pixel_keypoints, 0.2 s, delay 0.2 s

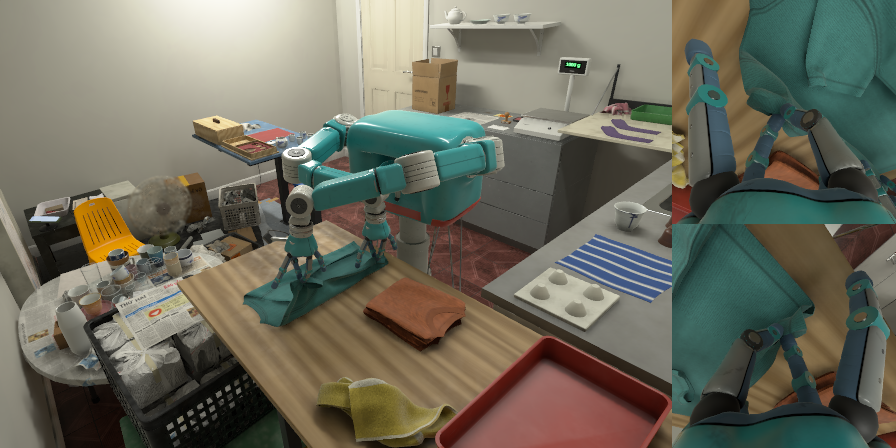R 126 99 1328, 6 88 47, 60 34 -72, 0, tips 0 -10 126, 76 0 122, 0 3 126, -76 0 121. L -93 140 1142, -3 92 39, -64 -32 70, 0, tips 0 4 125, 83 0 119, 0 -8 124, -75 0 122. Base. Camera 760, -7 -88 -46

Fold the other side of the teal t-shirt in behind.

R547493502545542502550546502t500534474i500500500m500457458r500500500 L479517492475577492481581492t500468474i502500499m500541461r500500499 B515504458
